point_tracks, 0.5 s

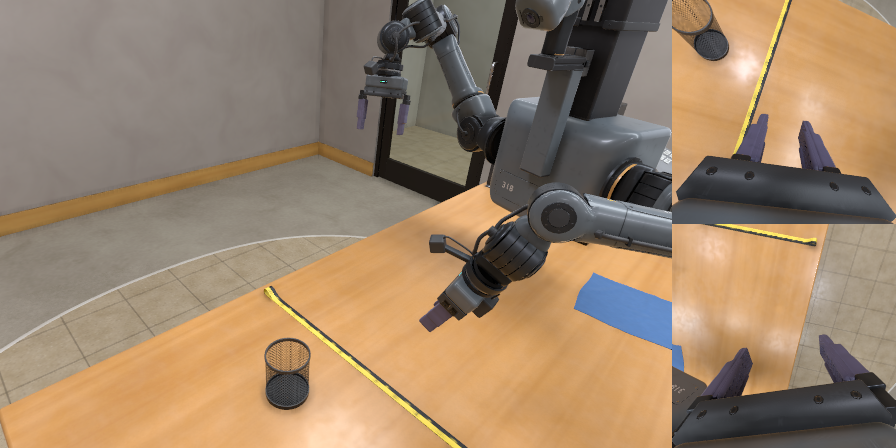R 112 -244 1077, -12 95 28, -91 -21 34, 94. L 181 162 769, -38 59 71, 63 -40 67, 44. Base. Camera 669, 6 -88 -48
0: (386.4, 76.3, 1.044)
1: (401.2, 129.3, 1.058)
2: (358.2, 123.2, 1.097)
10: (476.4, 280.0, 0.684)
11: (443.5, 303.8, 0.791)
12: (426.7, 323.0, 0.748)
base: (0.000, 0.000, 0.000)

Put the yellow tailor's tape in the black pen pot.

10: (451.8, 342.5, 0.679)
11: (422.5, 358.3, 0.786)
12: (401.5, 377.4, 0.745)
